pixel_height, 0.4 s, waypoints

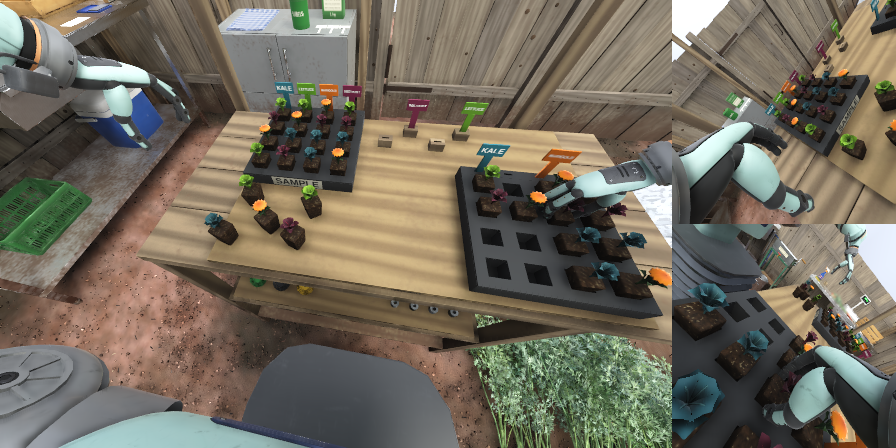R 404 359 238, 0 100 0, -98 0 19, 29, tips 12 17 104, 18 58 105, 3 58 105. L -285 213 322, 0 100 0, -42 0 -91, 63, tips 12 -2 104, 18 -78 106, 3 -77 105. Base. Head 10 46. Camera 417, -3 85 53, 100 4 0

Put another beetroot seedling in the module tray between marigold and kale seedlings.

R558213056500500500485t501508499i500495499m500496499 L168131200500504500501t500500500i500500500 B500501500 E499500
